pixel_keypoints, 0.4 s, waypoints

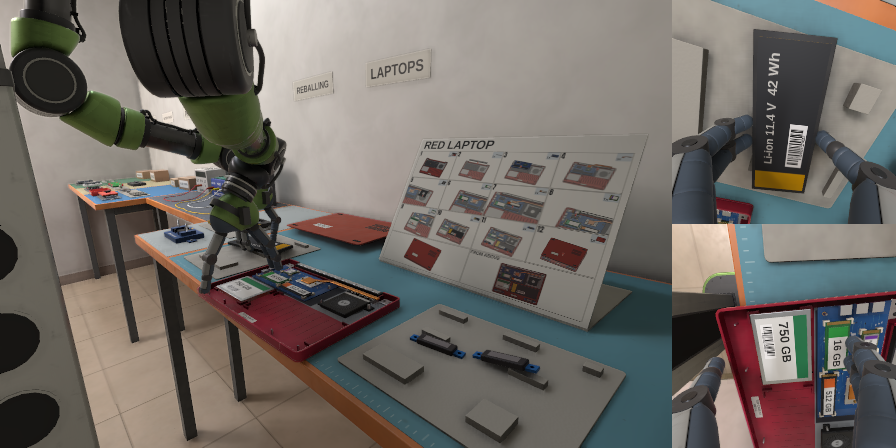R -178 93 706, 6 97 25, 73 -21 65, 126, tips 0 -75 145, 12 74 147, -12 74 147. L -197 45 964, 3 97 22, 62 -19 76, 68, tips 0 43 146, 12 -41 147, -12 -42 147. Base. Camera 1089, -5 -97 -24

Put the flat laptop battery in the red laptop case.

R400475493376583501436553486t500512500i500488500m500488500 L420452498434517491414525505t500485498i500513499m500513499 B500500500
